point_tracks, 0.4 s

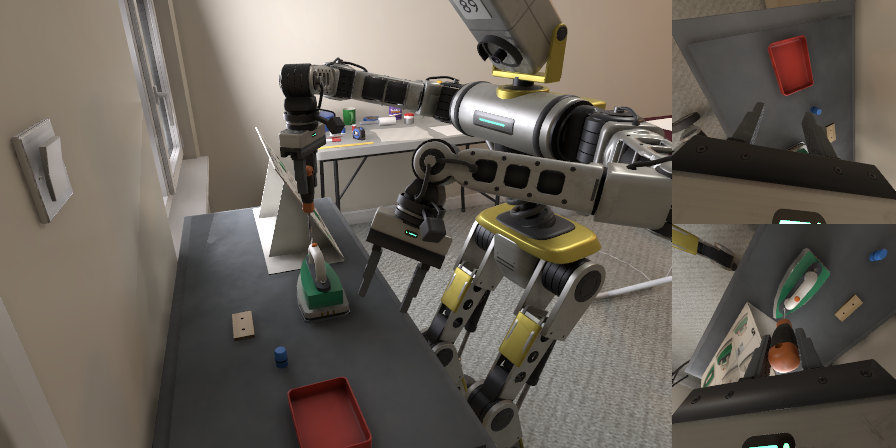R -60 -83 926, 5 90 43, -41 41 -82, 33. L 73 106 658, -33 92 24, -93 -36 9, 54. Base. Camera 574, -4 -90 -43
0: (301.6, 126.4, 0.874)
1: (312.0, 179.3, 0.947)
2: (300.4, 187.8, 0.904)
10: (413.8, 220.7, 0.630)
11: (360.8, 285.4, 0.662)
12: (407.5, 303.8, 0.655)
base: (0.000, 0.000, 0.000)

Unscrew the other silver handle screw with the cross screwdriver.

0: (300.8, 126.8, 0.874)
1: (310.3, 183.2, 0.928)
2: (300.8, 184.6, 0.923)
10: (413.8, 220.5, 0.630)
11: (360.9, 285.2, 0.662)
12: (407.6, 303.6, 0.655)
